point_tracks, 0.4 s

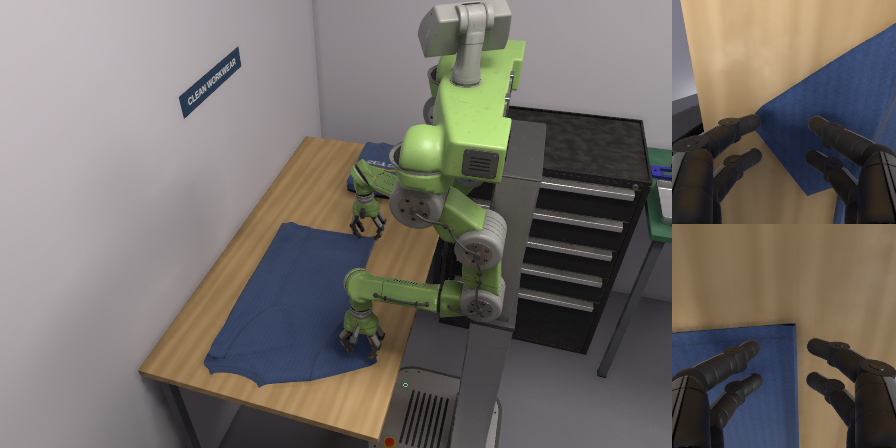R 118 31 1988, 12 78 61, 94 11 -32, 43, tips 18 -29 147, 18 30 147, -18 30 147, -18 -30 147. L 75 351 1595, 4 77 64, -95 -17 27, 43, tips 18 30 147, 18 -29 147, -18 -29 146, -18 30 146. Base. Camera 1344, -4 -77 -63
0: (365.1, 204.7, 1.915)
1: (359.6, 230.7, 1.998)
2: (376.5, 232.7, 1.978)
3: (0.018, -0.029, 0.147)
4: (0.018, 0.030, 0.147)
5: (-0.018, 0.030, 0.147)
6: (-0.018, -0.030, 0.147)
10: (360.4, 317.9, 1.519)
11: (350.5, 343.1, 1.604)
12: (371.7, 348.2, 1.587)
13: (0.018, 0.030, 0.147)
14: (0.018, -0.029, 0.147)
15: (-0.018, -0.029, 0.146)
16: (-0.018, 0.030, 0.146)
base: (0.000, 0.000, 0.000)

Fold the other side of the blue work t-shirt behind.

0: (364.7, 205.1, 1.916)
1: (359.1, 231.0, 1.999)
2: (376.2, 233.0, 1.979)
3: (0.018, -0.030, 0.147)
10: (359.6, 317.9, 1.520)
11: (349.7, 343.0, 1.606)
12: (371.1, 348.1, 1.588)
14: (0.018, -0.030, 0.147)
15: (-0.018, -0.030, 0.146)
16: (-0.018, 0.029, 0.146)
